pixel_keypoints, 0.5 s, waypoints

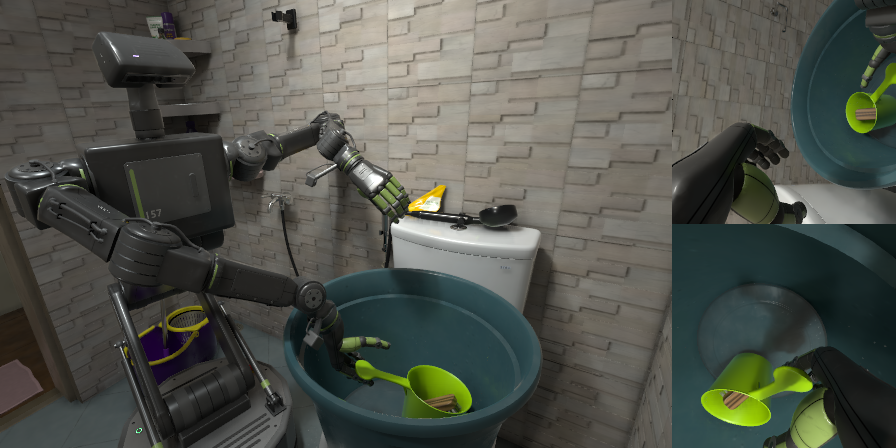R 86 298 756, 94 32 16, -35 86 37, 86, tips 9 3 124, 23 97 127, 2 110 128, -19 106 125, -28 89 109. L 130 -26 851, 61 70 37, -29 -24 93, 56, tips 15 -12 125, 21 -82 126, 4 -82 126, -13 -82 122, -27 -84 110. Camera 1153, -5 -94 -33

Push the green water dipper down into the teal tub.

R489686502552683503527738507t500500500i502515494m499528487r496526485l499507497 L524427500547478496558488504t500500500i500499500m500500500r500499500
